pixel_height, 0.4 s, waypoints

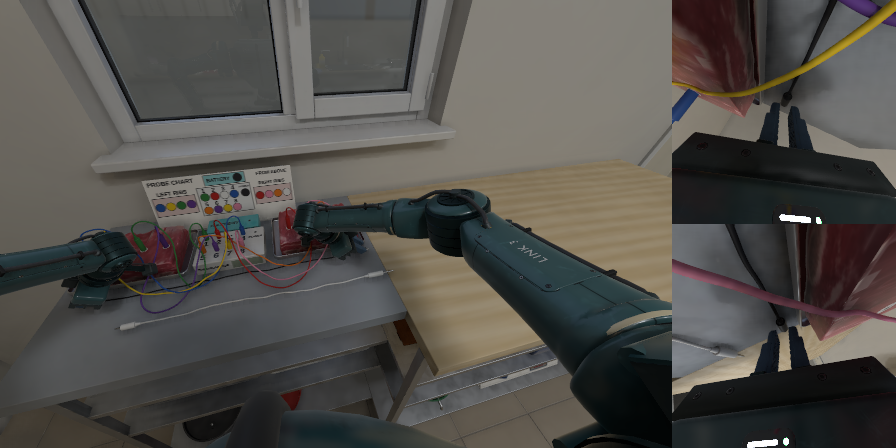R 68 485 501, 62 71 33, -24 -23 94, 15. L -571 482 328, -70 71 -1, 25 24 -94, 14. Base. Head -14 39. Camera 514, 0 63 78, 100 0 0

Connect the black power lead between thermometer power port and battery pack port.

R359248015500500500500 L087300015500500500500 B500500500
